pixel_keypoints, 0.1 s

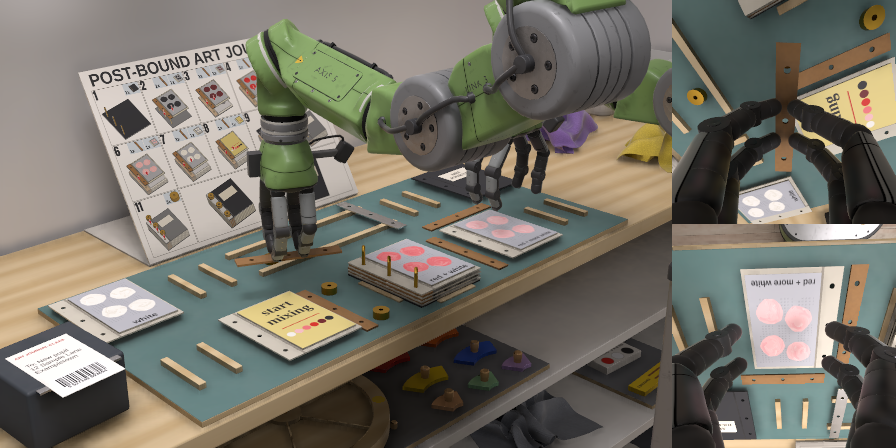R 256 -51 1531, 2 92 38, -74 27 -61, 75, tips 19 -46 147, 18 46 147, -18 46 147, -18 -46 147. L -63 29 1352, 1 92 39, 29 37 -88, 4, tips 18 10 146, 18 -10 146, -18 -10 146, -18 13 147. Base. Camera 626, -2 -92 -38

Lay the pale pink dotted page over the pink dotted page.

R673332500691435501648460499t500499500i500501500r500500500 L486393498487526498488518496t500494497i500512494m500511495r500486494 B500500500
